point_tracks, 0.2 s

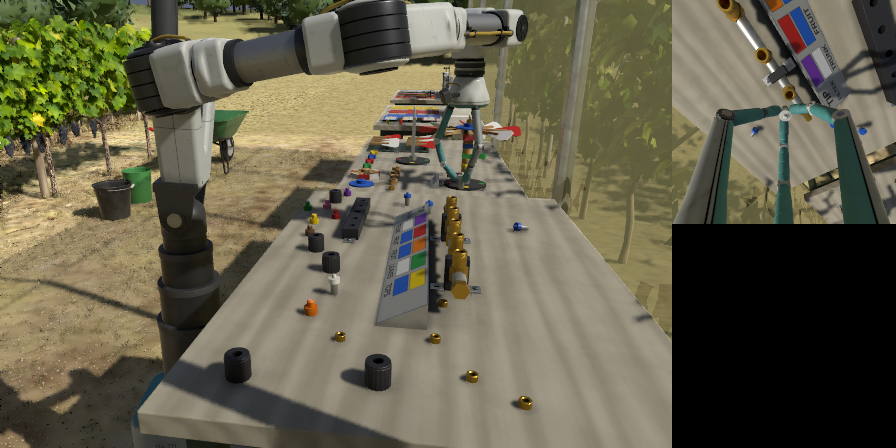R 268 -102 1122, 1 95 32, -27 -30 91, 14, tips 0 -11 199, 13 7 199, -12 7 199. Base. Camera 387, 0 -95 -31
0: (465.4, 117.4, 1.084)
1: (465.5, 176.5, 1.106)
2: (457.7, 173.0, 1.137)
3: (0.000, -0.011, 0.199)
4: (0.013, 0.007, 0.199)
5: (-0.012, 0.007, 0.199)
base: (0.000, 0.000, 0.000)

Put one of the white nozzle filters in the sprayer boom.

0: (457.6, 118.2, 1.076)
1: (456.1, 177.0, 1.105)
2: (450.8, 174.9, 1.123)
3: (0.000, -0.005, 0.197)
4: (0.004, 0.003, 0.196)
5: (-0.003, 0.002, 0.196)
